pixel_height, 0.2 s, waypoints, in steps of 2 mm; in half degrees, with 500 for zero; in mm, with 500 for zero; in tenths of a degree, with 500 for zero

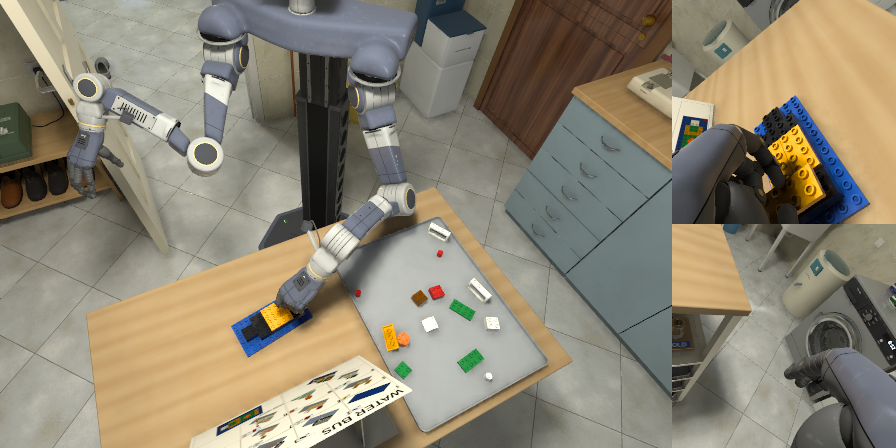R -594 804 700, 0 100 0, -36 0 -93, 96, tips 15 -12 123, 21 106 124, 4 106 125, -13 107 122, -28 104 102. L -68 930 407, 0 100 -1, 84 1 54, 8, tips 18 -31 106, 18 -63 108, 6 -44 65, -10 -42 59, -21 -40 53. Base. Camera 1845, 3 82 58, 100 -4 0

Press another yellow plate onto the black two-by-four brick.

R105178521 L293302451500500500492t500496498i501504499m500500500r500500500l501501501 B501499500
